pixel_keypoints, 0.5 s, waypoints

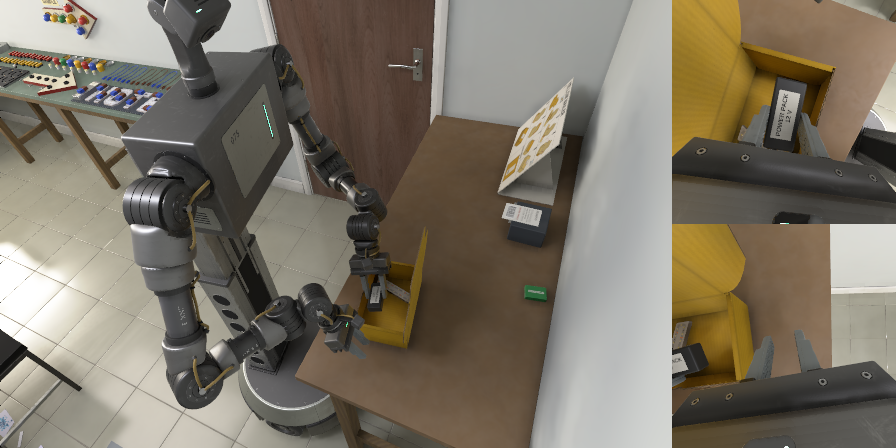R 70 326 1116, 58 66 48, -25 70 -67, 30. L 118 204 1240, 20 94 29, -93 9 37, 39. Base. Camera 1944, -13 -67 -73

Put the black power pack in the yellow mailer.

R499645500 L541582501531626522548631528 B500500500
